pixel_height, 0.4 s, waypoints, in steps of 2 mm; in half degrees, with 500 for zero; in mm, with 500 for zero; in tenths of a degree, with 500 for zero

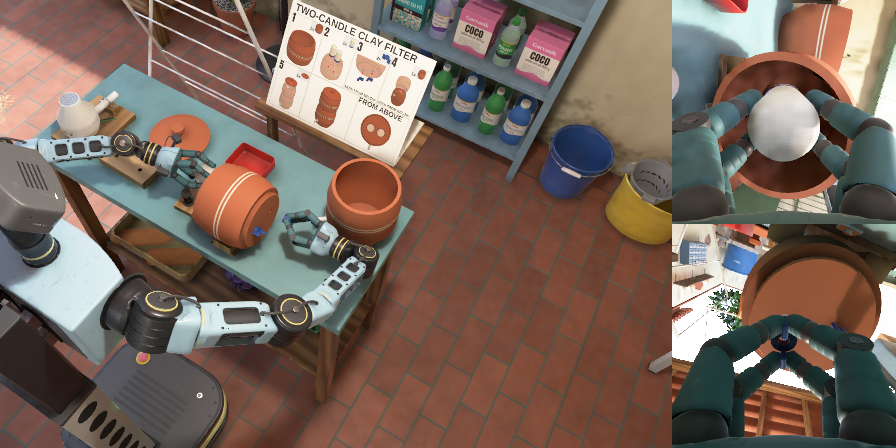R -46 1265 799, -86 1 51, -48 34 -81, 0, tips 18 -6 129, 19 8 130, -19 6 130, -19 -8 130. L -276 1243 924, 93 30 -20, 30 -95 -1, 33, tips 19 24 130, 19 -25 131, -19 -25 131, -19 25 130. Base. Camera 2194, 5 85 53, 100 -6 0

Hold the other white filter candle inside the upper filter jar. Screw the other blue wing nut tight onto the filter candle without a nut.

R286219465500500500500t500524484i500461468m500461466r500539466 L228188467488503481485t499481494i501533485m501532486r501469486 B500500500
